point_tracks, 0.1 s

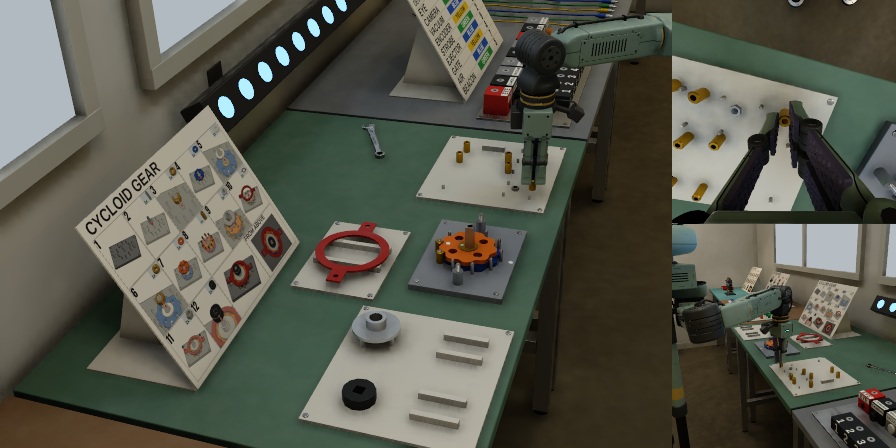R 378 -97 1793, 6 85 52, -12 52 -85, 11. Base. Camera 912, -6 -85 -52
0: (535.4, 115.1, 1.731)
1: (531.6, 168.5, 1.806)
2: (532.6, 176.1, 1.780)
base: (0.000, 0.000, 0.000)

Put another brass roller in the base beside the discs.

0: (536.4, 97.7, 1.713)
1: (532.6, 152.7, 1.787)
2: (533.5, 159.4, 1.763)
